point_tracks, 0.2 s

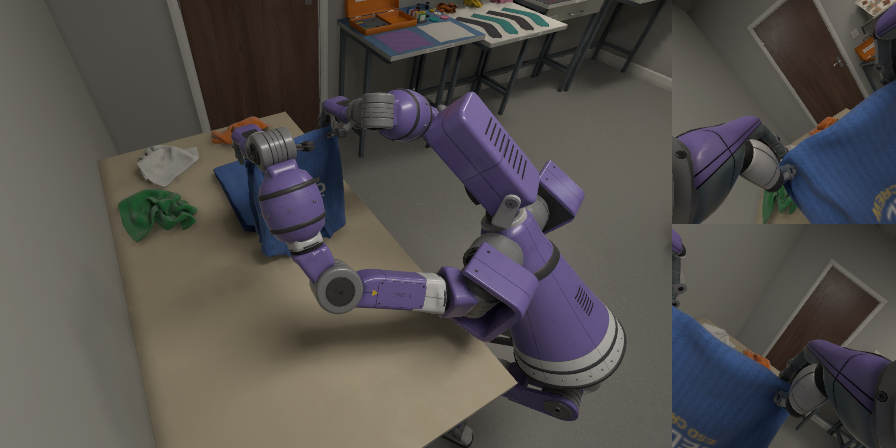R -19 -237 997, -22 40 89, -49 -83 26, 3, tips 17 41 123, 23 60 126, 4 57 126, -13 51 122. L -195 -154 913, -22 40 89, 48 84 -26, 1, tips 22 -43 122, 23 -60 126, 5 -57 126, -12 -51 122. Base. Camera 1697, 2 -69 -73
0: (337.9, 99.5, 0.890)
1: (329.6, 134.8, 0.994)
2: (325.3, 127.9, 1.000)
3: (0.017, 0.041, 0.123)
4: (0.023, 0.060, 0.126)
5: (0.004, 0.057, 0.126)
6: (-0.013, 0.051, 0.122)
10: (253.9, 126.8, 0.805)
11: (254.4, 161.7, 0.910)
12: (250.6, 154.6, 0.915)
13: (0.022, -0.043, 0.122)
14: (0.023, -0.060, 0.126)
15: (0.005, -0.057, 0.126)
16: (-0.012, -0.051, 0.122)
base: (0.000, 0.000, 0.000)

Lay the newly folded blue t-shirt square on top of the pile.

0: (338.0, 99.4, 0.890)
1: (329.4, 134.3, 0.994)
2: (325.7, 128.3, 0.999)
3: (0.020, 0.074, 0.105)
4: (0.019, 0.034, 0.115)
5: (0.004, 0.045, 0.120)
6: (-0.013, 0.050, 0.121)
10: (254.0, 126.6, 0.805)
11: (254.4, 161.3, 0.910)
12: (250.8, 154.6, 0.915)
13: (0.021, -0.073, 0.105)
14: (0.019, -0.035, 0.115)
15: (0.004, -0.045, 0.120)
base: (0.012, -0.005, 0.000)
